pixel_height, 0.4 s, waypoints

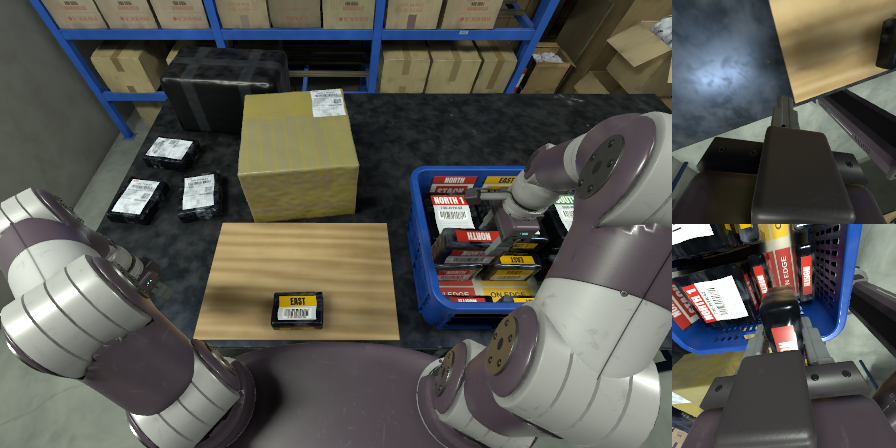R 333 566 355, -1 100 6, 0 6 -100, 48. L -440 766 312, 22 97 0, 87 -20 -44, 0. Base. Head 0 55. Camera 906, 0 82 57, 100 0 0

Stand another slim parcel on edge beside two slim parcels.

R483259241495502498496 L166292141499500500500 B500500500
